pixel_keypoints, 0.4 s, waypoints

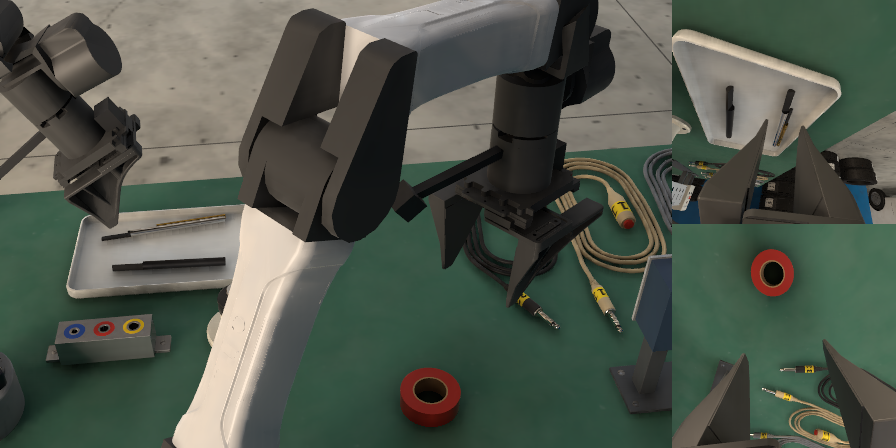R 134 48 806, 2 82 57, -67 -42 62, 75. L -270 -15 1017, 49 62 61, -21 -60 77, 32. Camera 664, -2 -78 -62

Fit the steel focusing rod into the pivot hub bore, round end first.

L205408519274488518274527519
